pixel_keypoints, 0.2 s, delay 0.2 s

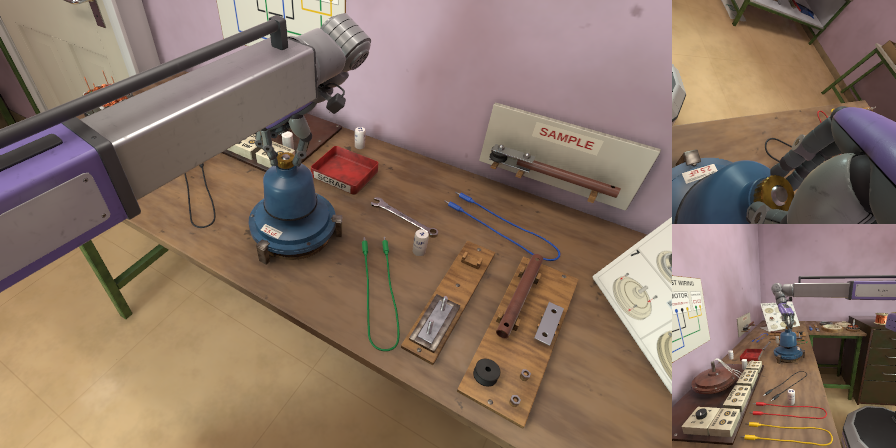R -93 -123 835, 3 70 72, -100 4 0, 25, tips 24 27 122, 22 68 123, 5 67 123, -8 29 64, -17 31 56. Camera 696, -1 -71 -70

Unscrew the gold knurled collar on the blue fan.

R442311502461404492437394511t500497499i498504500m501504500r501500500l501500501
